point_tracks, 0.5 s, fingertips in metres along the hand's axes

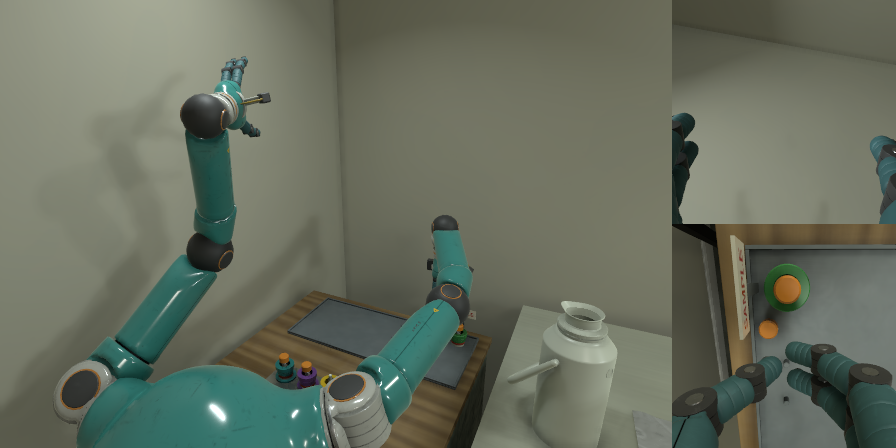R 312 231 1212, 5 94 33, -48 31 -82, 2, tips 0 -10 145, 12 9 147, -12 9 147. L -191 -269 885, 10 -40 91, 17 91 38, 126, tips 0 75 145, 12 -74 147, -12 -74 147. Base. Camera 756, -5 -94 -33
0: (442.5, 264.5, 1.173)
1: (442.1, 300.0, 1.221)
2: (440.1, 303.5, 1.203)
3 thumb: (0.000, -0.010, 0.145)
4 index: (0.012, 0.009, 0.147)
5 middle: (-0.012, 0.009, 0.147)
10: (227.3, 105.6, 0.776)
11: (254.6, 131.3, 0.913)
12: (237.1, 61.5, 0.857)
13 thumb: (0.000, 0.075, 0.145)
14 index: (0.012, -0.074, 0.147)
15 middle: (-0.012, -0.074, 0.147)
base: (0.000, 0.000, 0.000)

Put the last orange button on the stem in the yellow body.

0: (442.1, 264.3, 1.172)
1: (441.8, 299.7, 1.221)
2: (439.7, 303.4, 1.202)
4 index: (0.012, 0.010, 0.146)
10: (226.5, 105.5, 0.775)
11: (253.9, 131.2, 0.912)
12: (236.3, 61.3, 0.856)
base: (0.014, -0.022, 0.015)
